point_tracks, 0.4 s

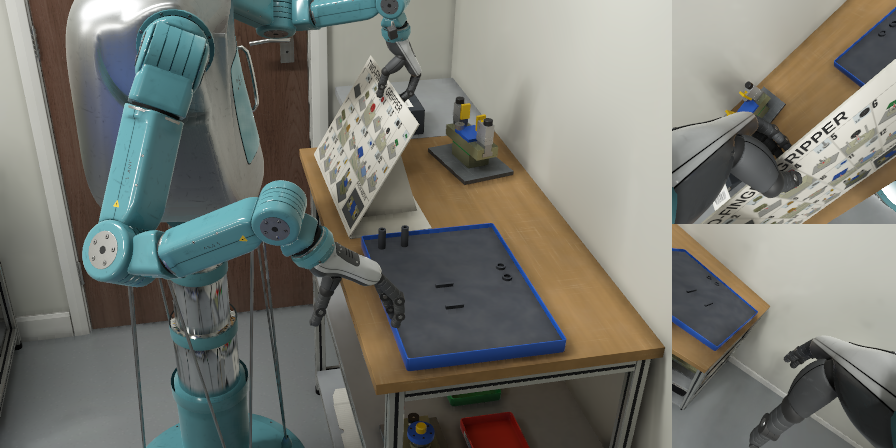R 29 139 1301, 1 85 52, 100 -4 5, 96, tips 15 -12 123, 21 106 124, 4 106 125. L 123 -295 2016, -49 80 35, -84 -32 -43, 25, tips 15 -25 124, 24 -65 124, 6 -65 125. Base. Camera 1888, -1 -85 -52
0: (354.4, 248.7, 1.239)
1: (315.4, 318.0, 1.298)
2: (392.8, 314.2, 1.304)
3: (0.015, -0.012, 0.123)
4: (0.021, 0.106, 0.124)
5: (0.004, 0.106, 0.125)
10: (415.1, 50.3, 1.974)
11: (380.2, 91.6, 2.006)
12: (396.0, 99.1, 2.026)
13: (0.015, -0.025, 0.124)
14: (0.024, -0.065, 0.124)
15: (0.006, -0.065, 0.125)
base: (0.000, 0.000, 0.000)

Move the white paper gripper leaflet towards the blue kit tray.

0: (354.5, 248.7, 1.238)
1: (315.4, 318.1, 1.298)
2: (392.9, 314.3, 1.304)
10: (415.1, 50.3, 1.974)
11: (375.5, 89.4, 2.000)
12: (400.5, 101.3, 2.031)
13: (0.015, -0.014, 0.125)
14: (0.024, -0.079, 0.126)
15: (0.007, -0.080, 0.125)
